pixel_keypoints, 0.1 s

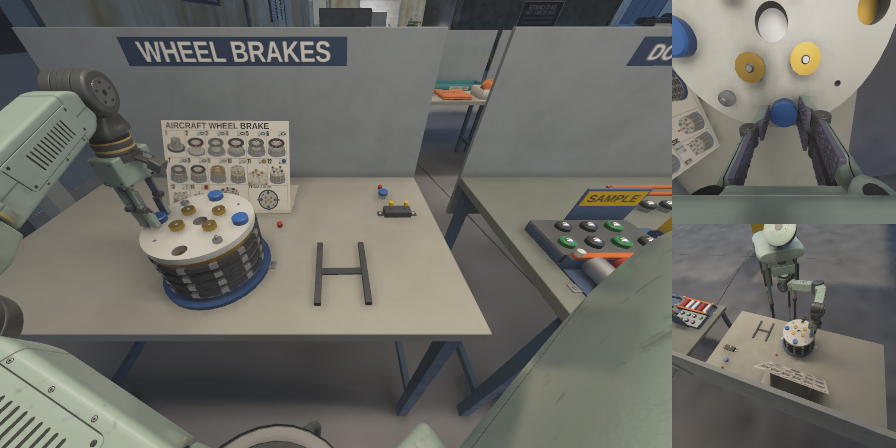R -409 -24 545, 0 77 64, -15 64 -76, 35. Base. Head -34 40. Camera 510, 0 -77 -64

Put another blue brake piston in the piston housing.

R291409499329470506309496491 B500500500 E500500
